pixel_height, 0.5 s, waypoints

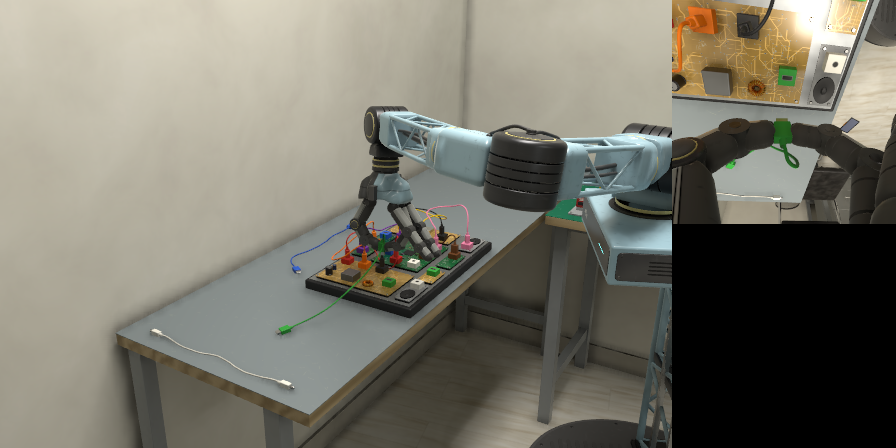R 89 609 1425, -4 99 -14, 86 -4 -51, 10, tips 0 -19 157, 30 115 165, 0 14 160, -30 122 159. Base. Camera 739, -1 36 93, 100 3 0

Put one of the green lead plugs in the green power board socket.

R390264086497508500490t500522486i500502498m500466475r500505495 B500500500
